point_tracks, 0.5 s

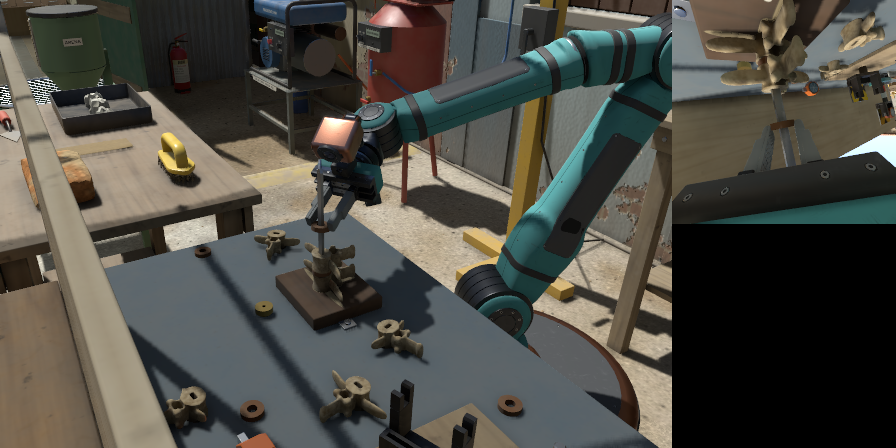R -22 -7 950, -43 72 -54, 88 22 -42, 29. Camera 579, 0 -89 -46
0: (352.5, 168.6, 1.015)
1: (308.6, 215.5, 0.961)
2: (335.0, 222.0, 0.940)

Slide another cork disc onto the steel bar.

0: (352.3, 192.1, 1.036)
1: (310.3, 239.5, 0.981)
2: (334.1, 245.8, 0.962)
